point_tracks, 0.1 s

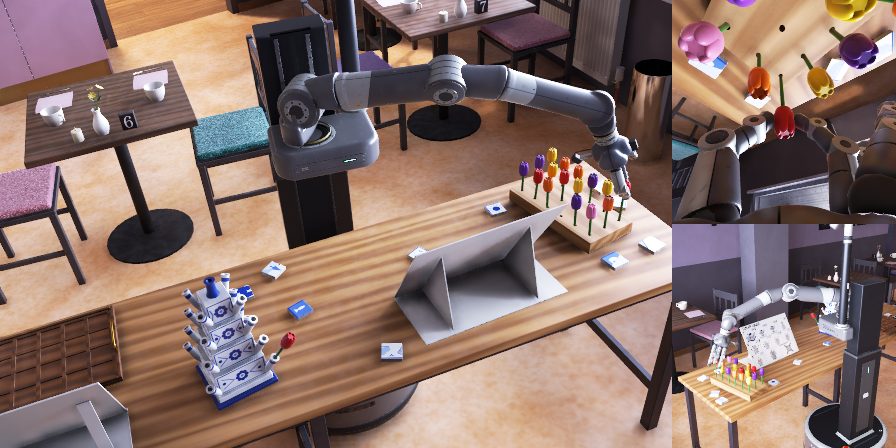R 799 -103 1885, 49 69 53, 25 -69 67, 23, tips 0 -24 176, 30 121 161, 0 22 178, -30 119 162. Base. Camera 1296, -10 -79 -60
0: (611.7, 153.4, 1.821)
1: (623.7, 190.9, 1.871)
2: (623.2, 180.7, 1.900)
3: (0.000, -0.024, 0.176)
4: (0.030, 0.121, 0.161)
5: (0.000, 0.022, 0.178)
6: (-0.030, 0.119, 0.162)
base: (0.000, 0.000, 0.000)

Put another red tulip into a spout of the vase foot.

0: (614.2, 141.7, 1.787)
1: (625.8, 178.6, 1.842)
2: (626.3, 171.8, 1.860)
3: (0.000, -0.015, 0.173)
4: (0.030, 0.113, 0.166)
5: (0.000, 0.007, 0.173)
6: (-0.030, 0.111, 0.168)
